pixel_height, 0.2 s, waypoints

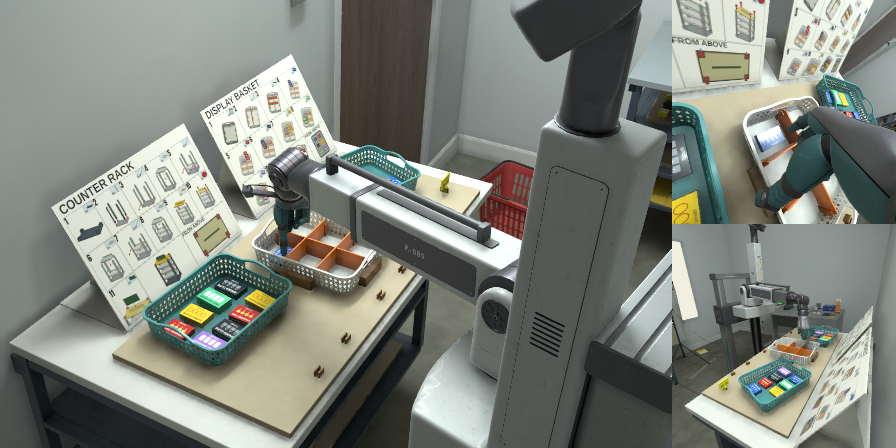R -102 1033 1458, 0 98 -21, -2 21 98, 59, tips 17 -5 124, 16 104 118, 6 35 86, -9 31 77, -19 31 69. Base. Camera 1139, 1 56 83, 100 -1 0

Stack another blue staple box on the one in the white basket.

R285238106500501500505t498496499i500500500m500500500r500500501l501501501 B500501500
